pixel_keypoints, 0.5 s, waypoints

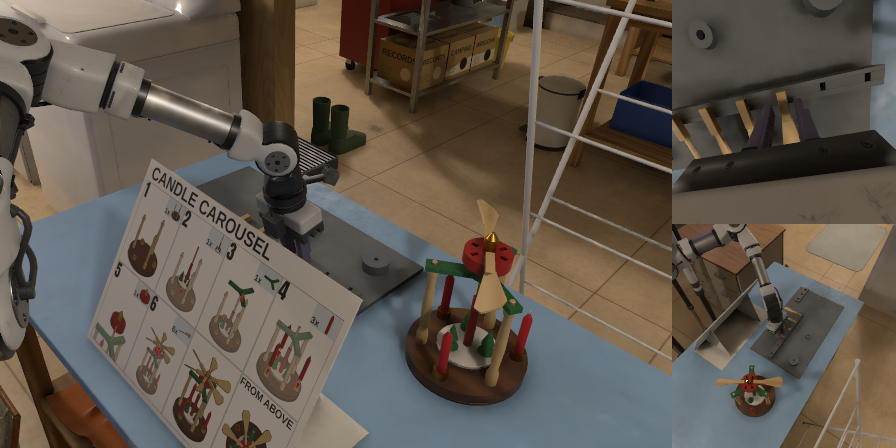R -67 53 1036, 9 74 67, 71 42 -56, 28. Base. Camera 685, 5 -83 -56

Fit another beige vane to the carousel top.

R451470503457545495464552510
